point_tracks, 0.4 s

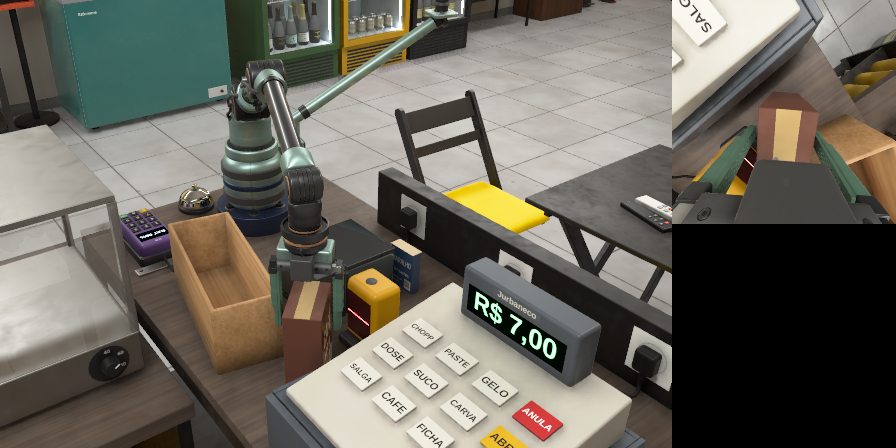R -43 147 1093, 0 86 50, -99 -7 12, 80. Camera 791, -1 -87 -49
0: (305.0, 252.8, 1.033)
1: (338.9, 320.8, 1.087)
2: (275.4, 315.4, 1.100)

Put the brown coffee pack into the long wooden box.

0: (304.7, 252.4, 1.034)
1: (326.0, 319.6, 1.090)
2: (287.9, 316.5, 1.097)
